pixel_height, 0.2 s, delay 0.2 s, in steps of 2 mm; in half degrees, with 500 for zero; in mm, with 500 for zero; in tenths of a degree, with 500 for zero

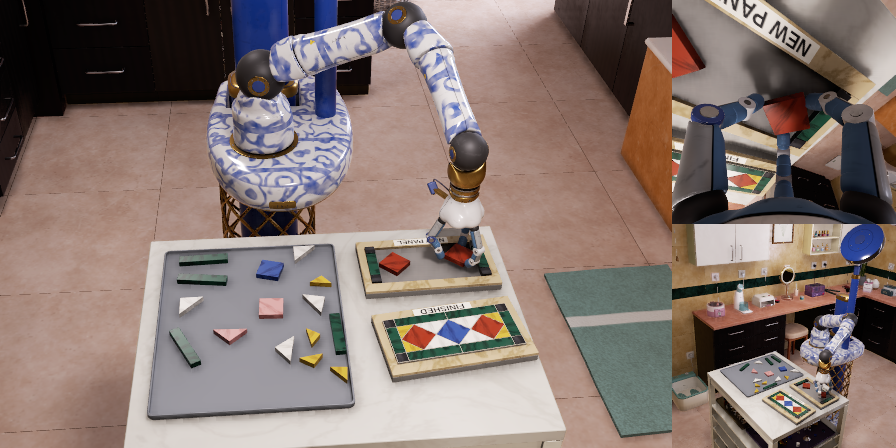R 268 1138 1388, 1 100 1, 99 -1 11, 54, tips 0 -34 147, 30 17 146, -31 17 146. Base. Camera 2001, 1 61 79, 100 -1 0

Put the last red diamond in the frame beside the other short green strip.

R456255426500500500485t500505499i496497499m504497499 B500500500
